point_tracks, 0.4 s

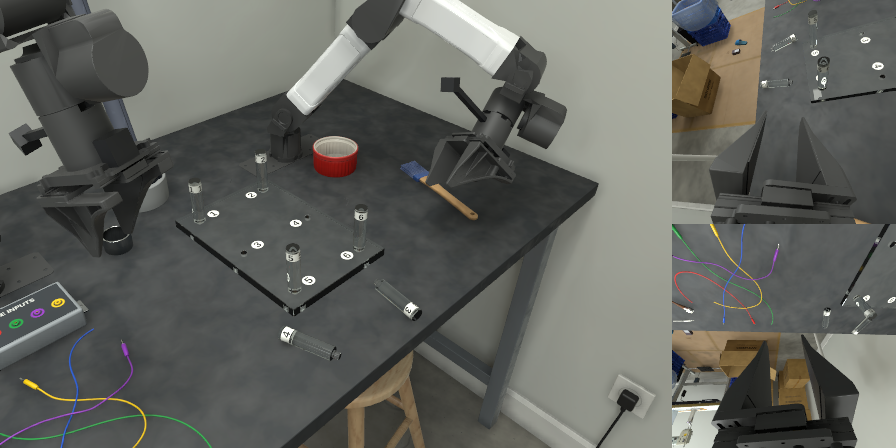R -247 13 623, 28 85 44, 46 -52 72, 44. L 164 -70 890, -49 85 -21, -54 -11 83, 44. Camera 597, 2 -80 -60
0: (53.1, 133.1, 0.570)
1: (85.1, 251.2, 0.600)
2: (129.0, 219.9, 0.645)
10: (474.1, 115.9, 0.915)
11: (426.5, 177.3, 0.917)
12: (455.0, 178.9, 0.864)

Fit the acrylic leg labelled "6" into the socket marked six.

done
